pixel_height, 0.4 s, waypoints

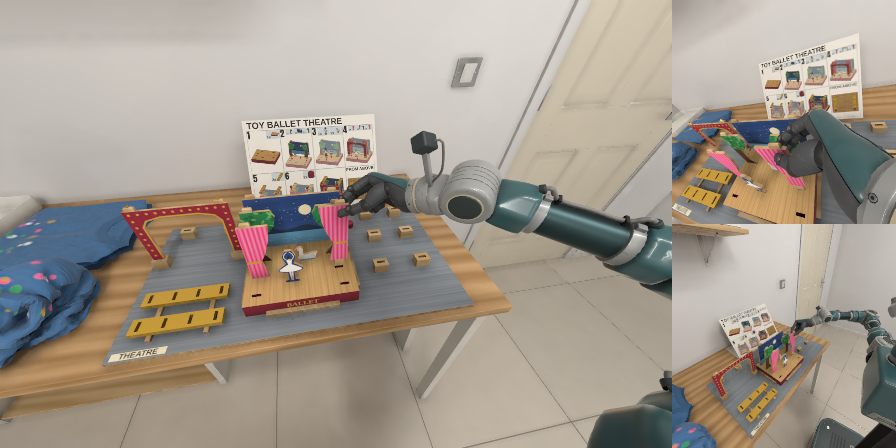R 13 285 389, -82 56 -7, -11 -3 99, 1, tips 15 38 124, 24 54 126, 5 54 125, -10 42 56, -22 41 51. Base. Head -17 40. Camera 500, 0 64 77, 100 0 0

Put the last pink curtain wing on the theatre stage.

R342210211502502500499t501514495i498493497m500493496r500500500l501499501 B500500500 E500500
